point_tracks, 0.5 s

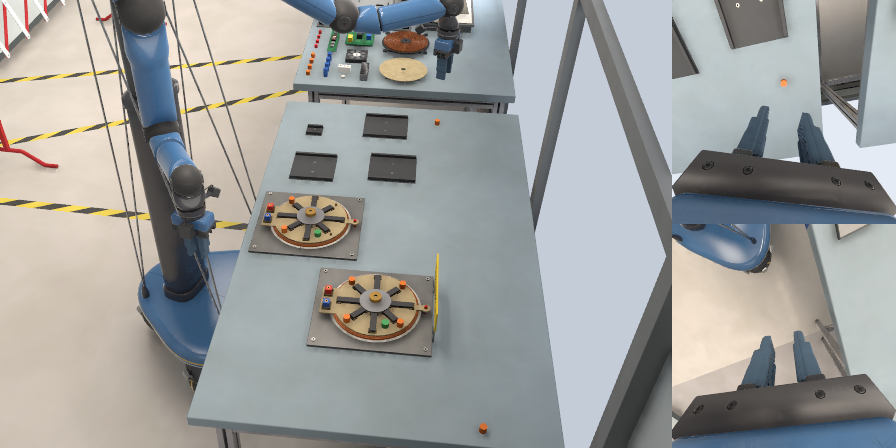R -348 67 1840, 0 76 65, 94 22 -26, 27. L 339 -477 2282, 0 76 65, 47 -58 67, 39. Base. Camera 2174, 0 -76 -65
0: (191.3, 213.2, 1.762)
1: (189.3, 247.6, 1.846)
2: (205.7, 251.8, 1.834)
10: (446.7, 35.6, 2.204)
11: (446.3, 66.9, 2.302)
12: (439.4, 75.1, 2.262)
base: (0.000, 0.000, 0.000)

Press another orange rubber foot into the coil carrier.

0: (193.1, 222.6, 1.782)
1: (191.0, 256.2, 1.866)
2: (207.2, 260.4, 1.855)
10: (445.8, 44.9, 2.224)
11: (445.4, 75.6, 2.322)
12: (438.5, 83.8, 2.283)
